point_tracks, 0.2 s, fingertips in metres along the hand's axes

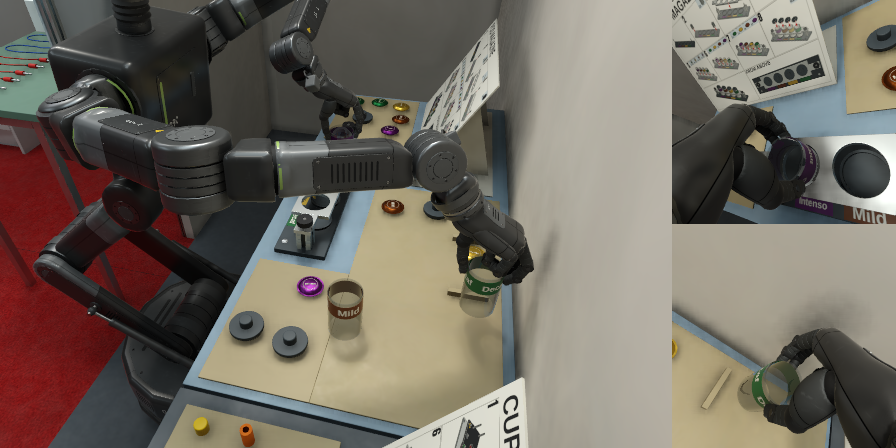R 232 71 740, 0 76 65, 97 15 -18, 48, tips 15 15 124, 24 78 125, 5 79 125, -10 43 56, -22 42 51. L 13 -214 1125, 1 77 64, -96 19 -21, 48, tips 16 -15 125, 23 -78 125, 6 -78 125, -10 -43 56, -22 -42 51. Base. Camera 660, 0 -76 -65
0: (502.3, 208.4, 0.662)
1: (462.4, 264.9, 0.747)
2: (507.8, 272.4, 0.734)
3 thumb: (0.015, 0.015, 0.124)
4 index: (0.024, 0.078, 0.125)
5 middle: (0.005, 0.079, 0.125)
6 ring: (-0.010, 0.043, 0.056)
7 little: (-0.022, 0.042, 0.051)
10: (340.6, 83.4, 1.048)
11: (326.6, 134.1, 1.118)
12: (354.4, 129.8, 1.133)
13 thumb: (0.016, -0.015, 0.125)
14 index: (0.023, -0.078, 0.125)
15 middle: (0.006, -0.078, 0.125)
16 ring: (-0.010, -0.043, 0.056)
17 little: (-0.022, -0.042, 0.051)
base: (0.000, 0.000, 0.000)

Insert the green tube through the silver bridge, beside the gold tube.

0: (502.4, 208.4, 0.662)
1: (467.4, 265.7, 0.745)
2: (502.9, 271.6, 0.735)
3 thumb: (0.019, 0.060, 0.109)
4 index: (0.022, 0.054, 0.120)
5 middle: (0.005, 0.056, 0.118)
7 little: (-0.021, 0.041, 0.051)
10: (340.8, 85.1, 1.050)
11: (329.7, 135.2, 1.122)
12: (351.6, 131.8, 1.133)
13 thumb: (0.020, -0.060, 0.108)
14 index: (0.021, -0.053, 0.119)
15 middle: (0.006, -0.056, 0.117)
16 ring: (-0.011, -0.043, 0.055)
17 little: (-0.021, -0.041, 0.051)
